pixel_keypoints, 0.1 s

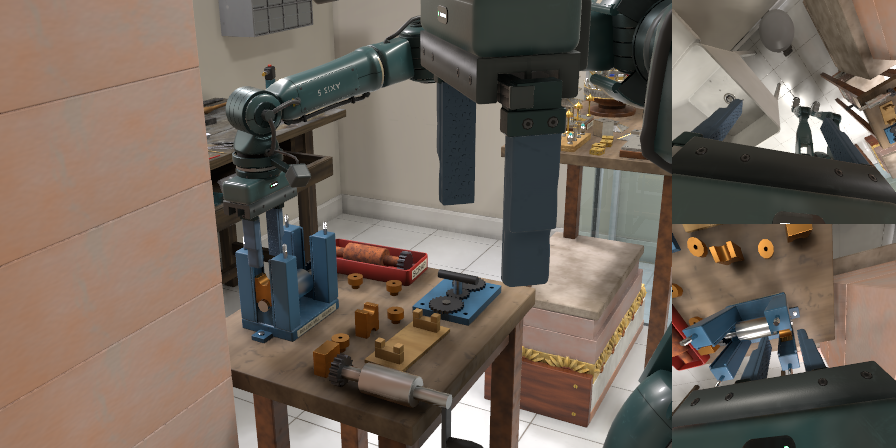R -102 42 1145, 5 94 35, -53 32 -78, 38. L 81 -4 424, 4 94 35, -12 -34 93, 110. Base. Camera 561, -4 -94 -35

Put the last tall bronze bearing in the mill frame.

R430382487447495488426514486 L654144500
